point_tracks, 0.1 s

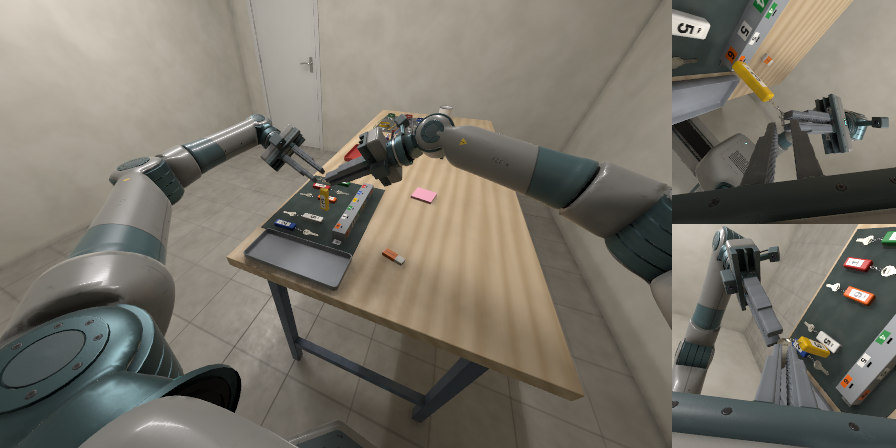R -10 -118 585, -80 20 56, 58 51 64, 7. L -54 -136 604, 71 61 -35, 65 -76 2, 20. Camera 469, 0 -76 -64
0: (372.2, 161.2, 0.518)
1: (327.9, 174.3, 0.576)
2: (334.0, 181.0, 0.594)
10: (286.7, 150.6, 0.647)
11: (319.9, 167.0, 0.605)
12: (310.3, 178.1, 0.604)

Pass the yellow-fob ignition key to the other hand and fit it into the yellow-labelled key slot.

0: (372.1, 161.2, 0.518)
1: (328.7, 175.2, 0.579)
2: (333.2, 180.1, 0.591)
10: (289.1, 153.1, 0.644)
11: (322.7, 169.7, 0.602)
12: (313.0, 180.8, 0.601)
